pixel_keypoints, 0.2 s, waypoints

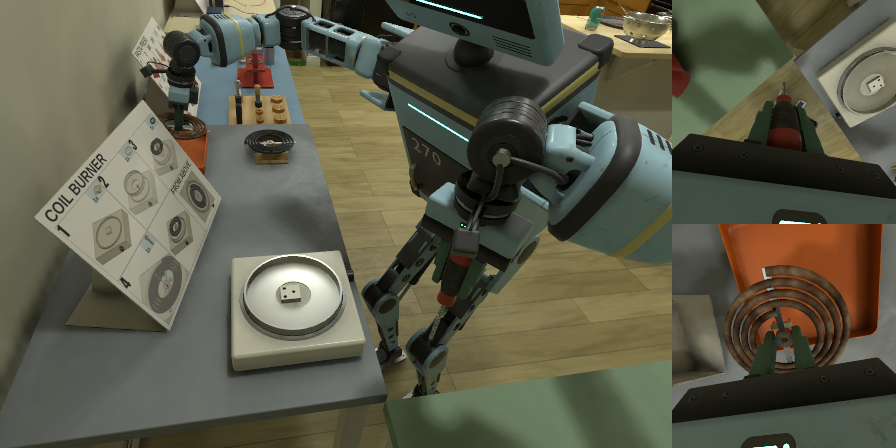R -432 -270 1142, -25 77 59, -20 -63 75, 21. L 155 75 548, -8 76 64, -75 -47 46, 29. Base. Camera 681, 8 -76 -64

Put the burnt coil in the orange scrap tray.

R331289517330353523330349509 L642476499608576488622588512 B500500500
